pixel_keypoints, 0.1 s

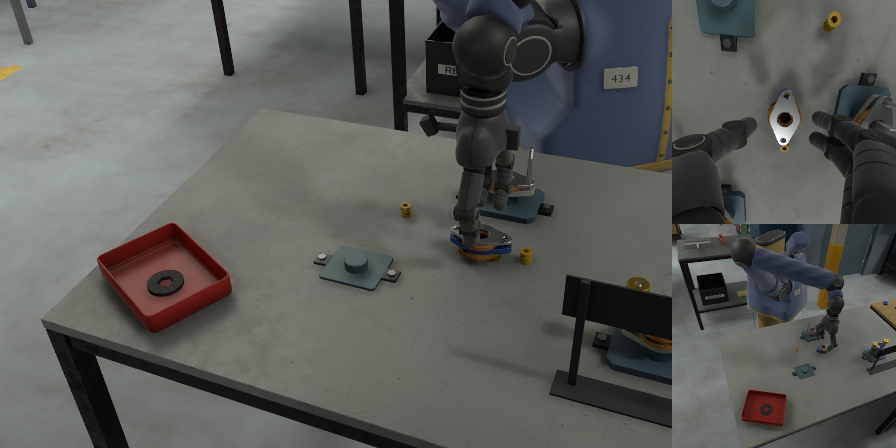R 210 -13 1164, 9 80 60, 41 -58 70, 70, tips 0 -47 175, 15 46 177, -15 46 177. Base. Camera 773, -8 -80 -59

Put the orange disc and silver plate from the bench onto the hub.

R644386505635516505651466503t500500500i500500500m500500500 B500500500
